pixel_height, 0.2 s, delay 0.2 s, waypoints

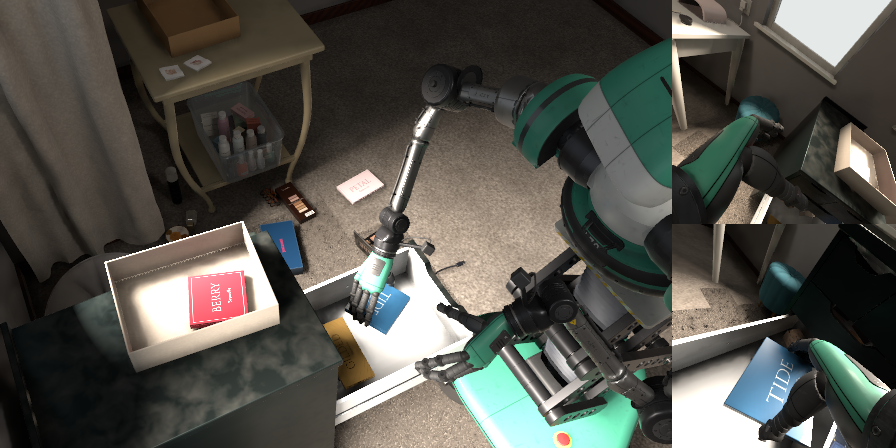R 140 1468 924, 7 99 -8, -53 -3 -85, 96, tips 16 -17 120, 21 113 120, 4 112 123, -13 112 119, -28 103 103. L 197 1081 612, -78 48 41, 36 -19 91, 96, tips 15 12 123, 21 -106 124, 4 -106 125, -13 -107 122, -28 -104 102. Camera 1641, 2 78 62, 100 -2 0

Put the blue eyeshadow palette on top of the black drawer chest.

R373295254496483498500t495519503i499485505m500486502r501493502l500500500 L432336560500500500500
